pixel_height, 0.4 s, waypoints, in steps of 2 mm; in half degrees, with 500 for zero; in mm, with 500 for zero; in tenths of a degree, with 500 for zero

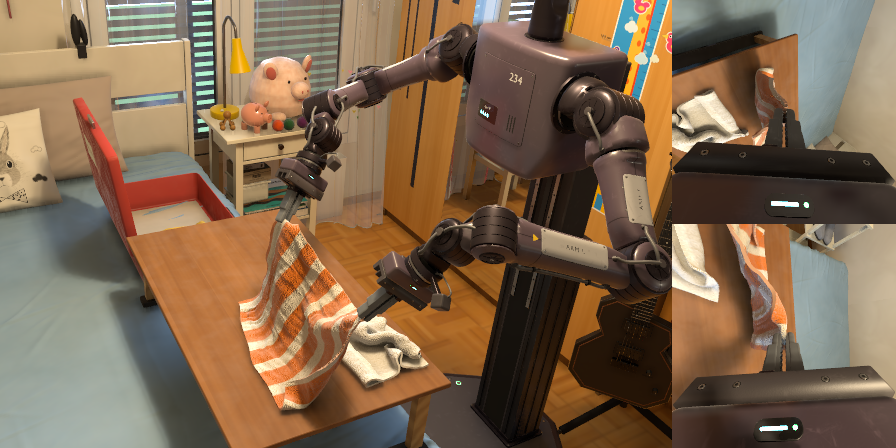R -67 744 1328, -37 72 -58, -68 -64 -36, 4. L 103 742 999, -65 76 3, -75 -63 -20, 3. Base. Camera 1751, 3 49 87, 100 -6 0

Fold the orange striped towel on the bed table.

R280215505502500496498 L366311506499505495502 B500500500
